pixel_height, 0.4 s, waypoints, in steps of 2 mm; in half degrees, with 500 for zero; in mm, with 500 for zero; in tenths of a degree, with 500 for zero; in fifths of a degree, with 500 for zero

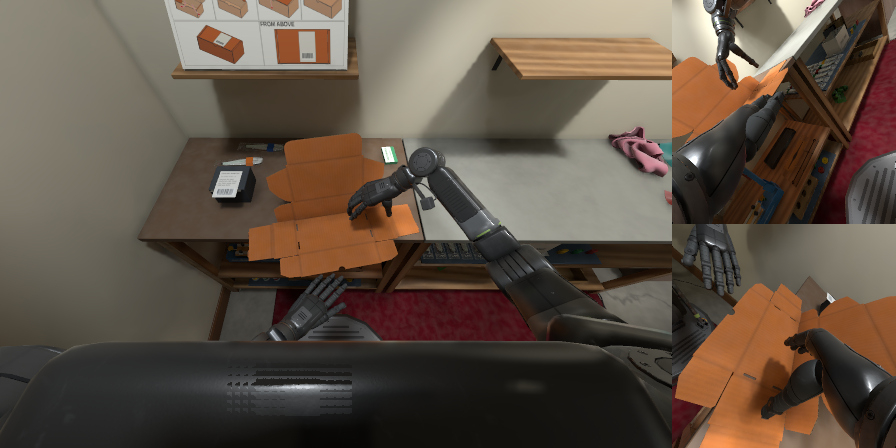R 106 575 380, -6 100 0, -99 -6 -9, 96, tips 15 -12 123, 22 106 124, 4 107 125, -12 107 121, -28 104 102. L -39 675 116, 20 95 24, -61 31 -73, 29, tips 55 -104 75, 27 -143 97, 5 -153 102, -18 -144 98, -40 -122 85. Base. Head 0 58. Camera 1411, 0 86 52, 100 0 0

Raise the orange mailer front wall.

R341217405500490494500t500500500i500500500m500501500r500500500l500500500 L326314347500499500499t501501500i500500501m500500500r499499500l500500500 B500500500
